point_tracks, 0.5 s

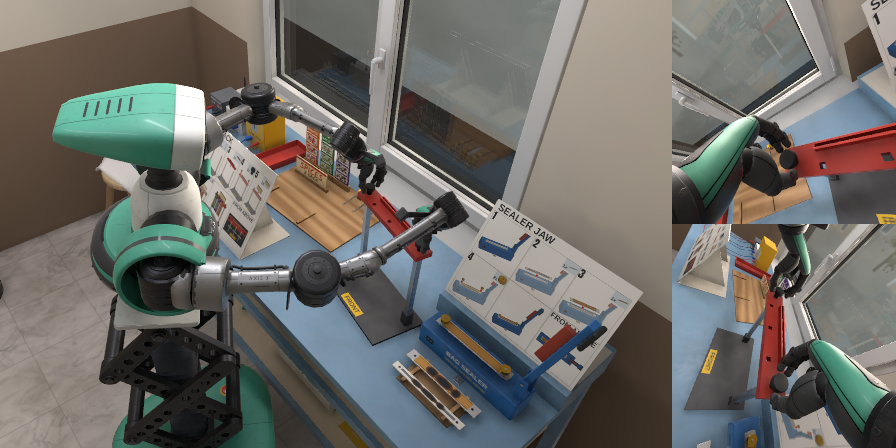R 213 44 1462, -4 74 67, -10 -67 74, 34, tips 15 22 125, 24 71 126, 6 71 126, -10 40 66, -22 39 59. L 94 -106 1625, -5 75 66, -67 47 -57, 33, tips 15 -22 124, 24 -71 125, 6 -71 125, -10 -40 66, -21 -39 59. Base. Camera 1317, 4 -75 -66
0: (427.7, 203.9, 1.382)
1: (422.9, 248.4, 1.443)
2: (418.5, 233.4, 1.482)
3: (0.015, 0.022, 0.125)
4: (0.024, 0.071, 0.126)
5: (0.006, 0.071, 0.126)
6: (-0.010, 0.040, 0.066)
7: (-0.022, 0.039, 0.059)
10: (373.0, 148.2, 1.546)
11: (362.9, 188.6, 1.610)
12: (375.3, 180.3, 1.641)
13: (0.015, -0.022, 0.124)
14: (0.024, -0.071, 0.125)
15: (0.006, -0.071, 0.125)
16: (-0.010, -0.040, 0.066)
17: (-0.021, -0.039, 0.059)
base: (0.000, 0.000, 0.000)

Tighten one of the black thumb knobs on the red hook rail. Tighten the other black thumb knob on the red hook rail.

0: (428.1, 203.8, 1.382)
1: (421.0, 245.1, 1.451)
2: (421.0, 236.8, 1.474)
3: (0.015, 0.028, 0.125)
4: (0.024, 0.064, 0.126)
5: (0.006, 0.062, 0.126)
6: (-0.010, 0.040, 0.065)
7: (-0.021, 0.039, 0.059)
10: (373.5, 148.4, 1.546)
11: (363.8, 187.0, 1.616)
12: (375.3, 182.2, 1.635)
13: (0.015, -0.027, 0.124)
14: (0.024, -0.064, 0.125)
15: (0.006, -0.062, 0.125)
16: (-0.010, -0.040, 0.065)
